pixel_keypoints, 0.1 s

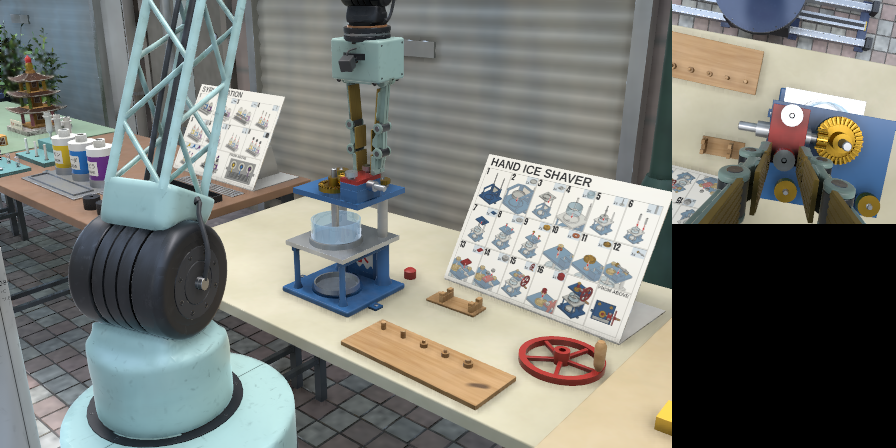R 66 -129 1437, 3 94 35, -75 -21 63, 32. Base. Camera 686, -3 -94 -35

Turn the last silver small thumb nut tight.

R531315500544404505520402495 B500500500
